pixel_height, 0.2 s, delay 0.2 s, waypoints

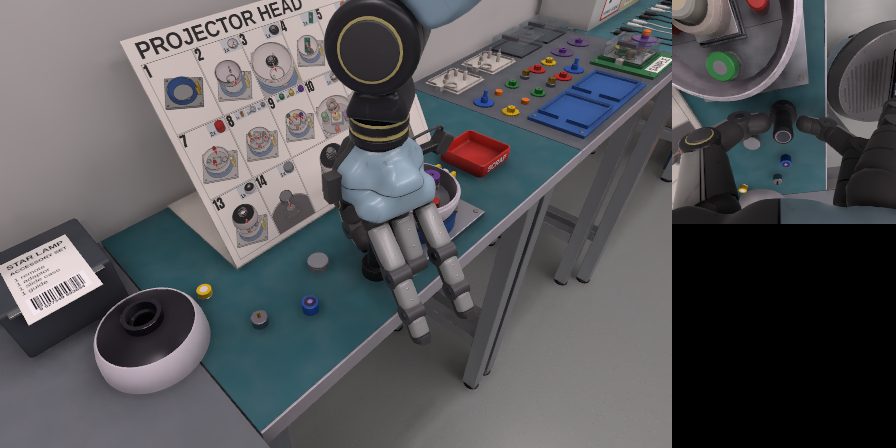R 35 415 405, 1 100 0, 51 0 -86, 30, tips 0 -28 158, 30 125 157, 0 26 160, -30 124 157. Camera 439, -3 66 75, 100 4 0

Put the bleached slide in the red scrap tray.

R377234064501502500496t500502499i500498502m500497499r500500500
